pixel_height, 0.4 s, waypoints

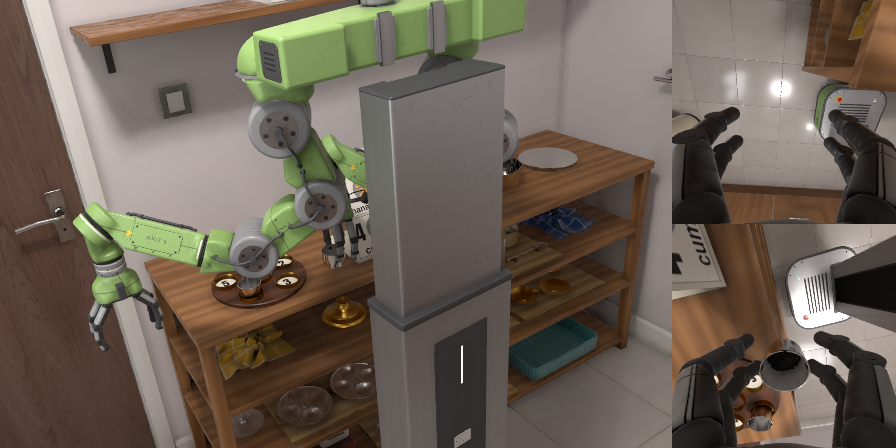R -61 764 1388, 1 100 -1, 34 -1 -94, 66, tips 18 -41 146, 18 42 147, -18 34 147, -18 -34 147. L -514 763 1104, 0 100 0, 83 0 55, 99, tips 18 58 147, 18 -58 147, -18 -58 146, -18 58 146. Base. Camera 883, -4 45 89, 100 9 0

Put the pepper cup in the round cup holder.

R334246120500503500501t500500500i500500500m500485497r500515497 L129329121500500500501t500500500i500500500m500500500r500500500 B500500500
